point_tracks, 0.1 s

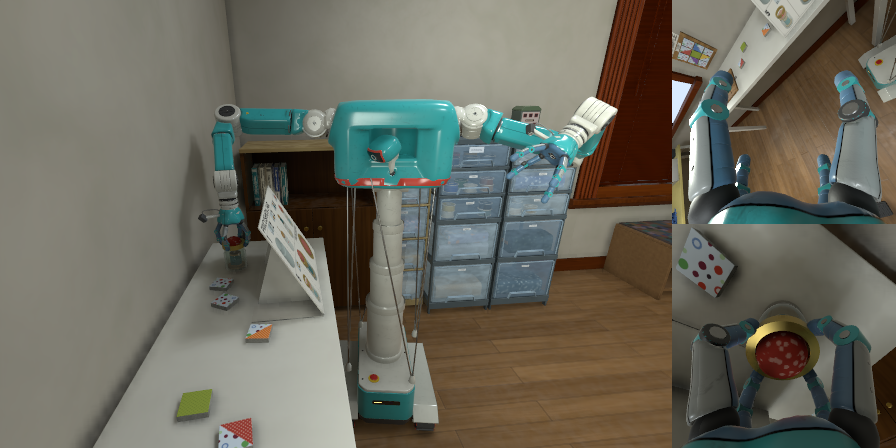R -347 63 1196, 2 94 35, 20 -35 92, 68, tips 0 -43 123, 41 0 123, 0 38 123, -40 0 123. L 475 -110 860, -70 71 4, -20 -24 95, 126, tips 0 73 123, 73 0 123, 0 -73 123, -73 0 123. Base. Camera 562, -2 -94 -35
0: (228.4, 208.0, 1.154)
1: (226.6, 246.8, 1.156)
2: (238.5, 236.6, 1.236)
3: (0.000, -0.043, 0.123)
4: (0.041, 0.000, 0.123)
5: (0.000, 0.038, 0.123)
6: (-0.040, 0.000, 0.123)
10: (564.8, 142.5, 0.855)
11: (509.3, 174.5, 0.929)
12: (552.7, 181.9, 0.791)
13: (0.000, 0.073, 0.123)
14: (0.073, 0.000, 0.123)
15: (0.000, -0.073, 0.123)
16: (-0.073, 0.000, 0.123)
base: (0.000, 0.000, 0.000)

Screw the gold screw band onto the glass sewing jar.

0: (228.5, 209.1, 1.154)
1: (227.3, 247.0, 1.163)
2: (238.1, 238.5, 1.230)
3: (0.000, -0.012, 0.113)
4: (-0.003, 0.001, 0.103)
5: (0.001, -0.003, 0.102)
6: (0.003, 0.001, 0.103)
10: (564.8, 142.4, 0.855)
11: (509.2, 174.5, 0.929)
12: (552.7, 181.9, 0.791)
